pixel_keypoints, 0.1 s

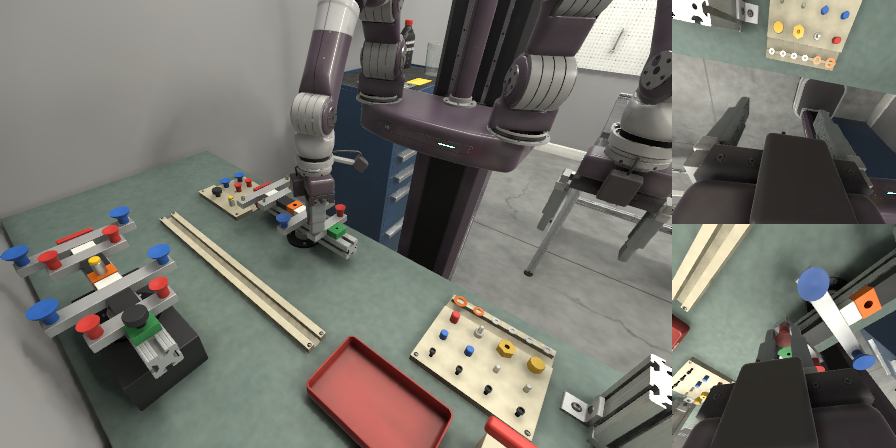R -43 -3 645, -3 81 59, -33 -57 76, 22. L 373 16 459, -2 80 61, -75 -41 51, 94. Base. Camera 501, 3 -79 -61

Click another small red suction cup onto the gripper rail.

R478421503479502516477494490 L793405500 B500500500
